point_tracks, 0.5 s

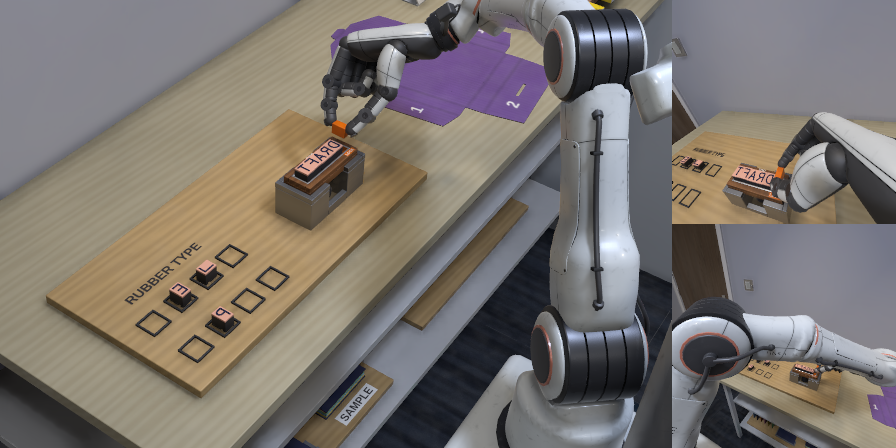R 10 -165 1633, -43 90 11, -81 -44 38, 9, tips 22 44 176, 22 84 178, 10 63 90, -14 60 80, -31 59 73. Base. Camera 1106, 4 -74 -67
0: (374.1, 47.8, 1.619)
1: (348.6, 121.5, 1.627)
2: (333.8, 114.3, 1.638)
3: (0.022, 0.044, 0.176)
4: (0.022, 0.084, 0.178)
5: (0.010, 0.063, 0.090)
6: (-0.014, 0.060, 0.080)
7: (-0.031, 0.059, 0.073)
base: (0.000, 0.000, 0.000)

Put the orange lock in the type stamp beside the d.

0: (376.0, 53.5, 1.626)
1: (348.9, 125.9, 1.635)
2: (338.5, 121.0, 1.642)
3: (0.023, 0.062, 0.171)
4: (0.025, 0.068, 0.172)
5: (0.009, 0.063, 0.090)
6: (-0.014, 0.062, 0.079)
7: (-0.030, 0.059, 0.072)
